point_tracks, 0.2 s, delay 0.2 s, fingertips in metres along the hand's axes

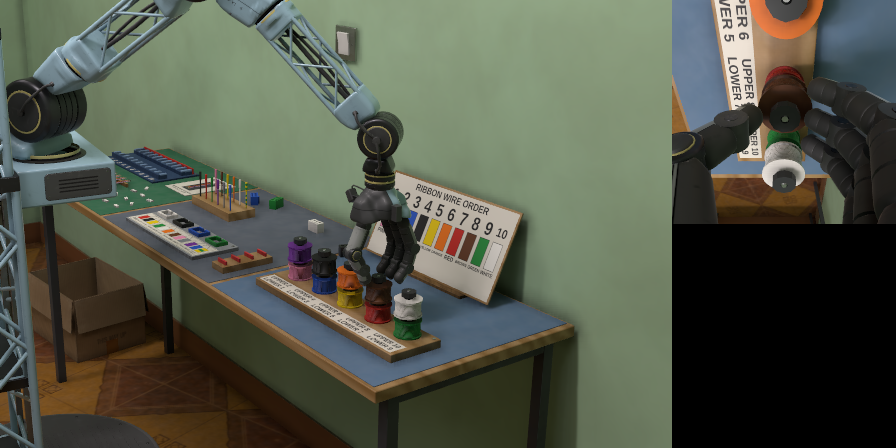R 85 94 1990, 0 95 30, 84 -16 52, 38, tips 0 -32 176, 30 29 178, 0 30 178, -30 29 178. Base. Camera 821, 1 -95 -31
0: (378.3, 212.6, 1.953)
1: (365.4, 272.7, 1.975)
2: (389.2, 267.2, 2.005)
3 thumb: (0.000, -0.032, 0.176)
4 index: (0.030, 0.029, 0.178)
5 middle: (0.000, 0.030, 0.178)
6 ring: (-0.030, 0.029, 0.178)
base: (0.000, 0.000, 0.000)

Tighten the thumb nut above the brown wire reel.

0: (378.6, 212.7, 1.952)
1: (375.6, 275.1, 1.961)
2: (379.6, 265.0, 2.016)
3 thumb: (0.000, -0.033, 0.176)
